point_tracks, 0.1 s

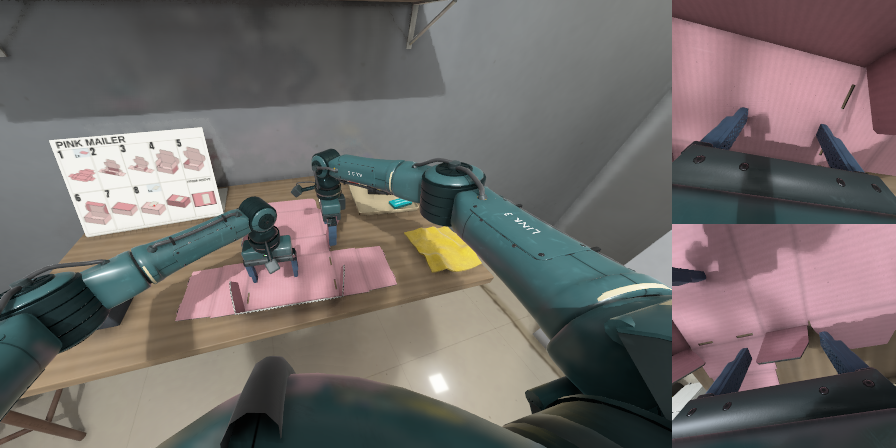R -18 19 677, 2 80 59, -17 -58 79, 95. L -163 136 606, 0 75 66, -98 12 -13, 96. Base. Head -14 41. Camera 515, 0 -75 -66
0: (327.3, 194.2, 0.605)
1: (332.0, 241.6, 0.631)
2: (326.2, 218.3, 0.722)
10: (265.5, 242.7, 0.526)
11: (252.4, 276.6, 0.598)
12: (296.2, 270.3, 0.613)
base: (0.000, 0.000, 0.000)
head: (-0.249, 0.721)

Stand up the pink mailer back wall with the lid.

0: (327.6, 196.2, 0.602)
1: (332.4, 243.8, 0.627)
2: (326.4, 220.3, 0.719)
10: (266.8, 248.3, 0.539)
11: (253.7, 281.0, 0.611)
12: (296.7, 274.8, 0.626)
head: (-0.247, 0.721)
